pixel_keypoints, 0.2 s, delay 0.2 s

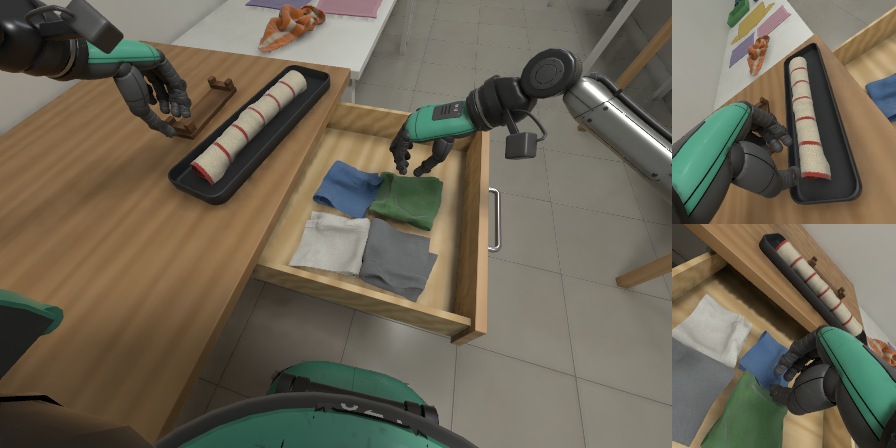R 137 -101 490, -5 47 88, -95 -30 10, 10, tips 15 34 125, 21 60 125, 4 60 125, -13 60 122, -27 62 109. L -244 -158 407, 5 48 88, -20 87 -46, 26, tips 15 -26 124, 21 -68 125, 4 -67 125, -13 -68 122, -28 -70 109. Base. Head 11 49. Camera 1259, -3 -54 -84

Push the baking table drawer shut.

R642314420614412434593403434t500500500i500500500m500500500r500501500l500500500 L276211500332356503344328498t500501500i500499500m500500500r500500501l500500500 B500500500
